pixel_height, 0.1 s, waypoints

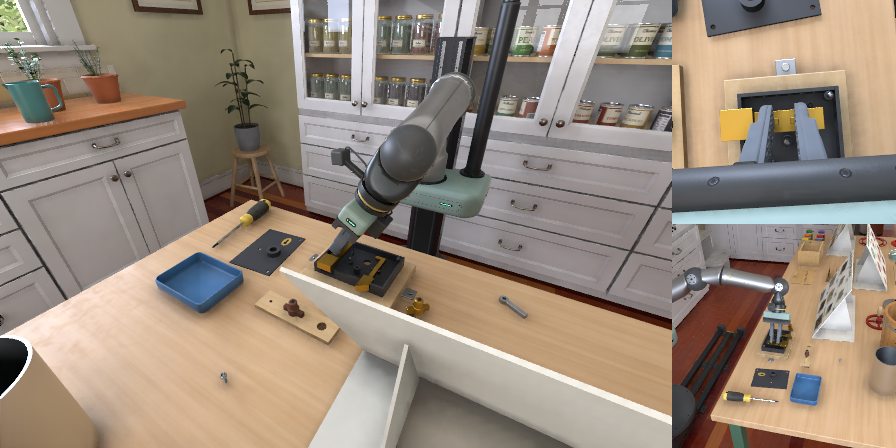R 3 334 477, -43 87 26, 52 0 85, 18. Base. Camera 397, -1 52 85, 100 1 0

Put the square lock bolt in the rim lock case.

R339243063500499500482 B500500500
